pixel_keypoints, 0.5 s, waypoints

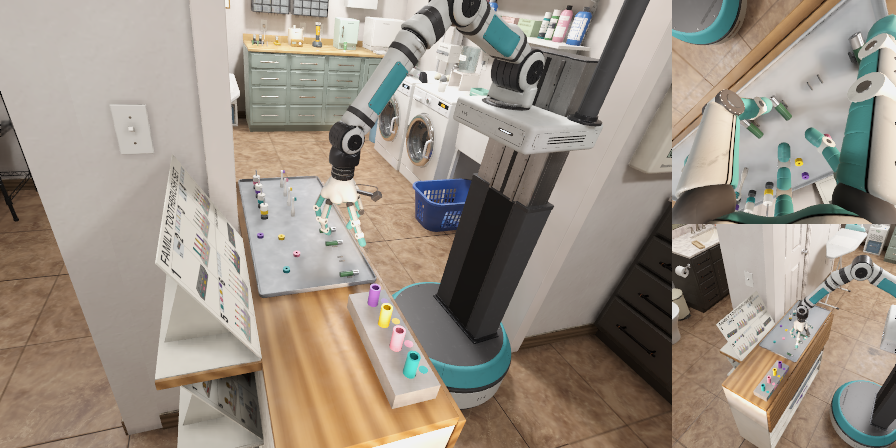R 2 4 1048, -10 86 51, -96 6 -28, 57, tips 0 -36 147, 111 -36 131, 21 29 146, -22 30 147, -113 -37 129. Base. Camera 632, 9 -84 -53

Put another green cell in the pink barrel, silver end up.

R501470531511522533482526530t500500500i502499498m500500501r500500500l500500500 B500500500
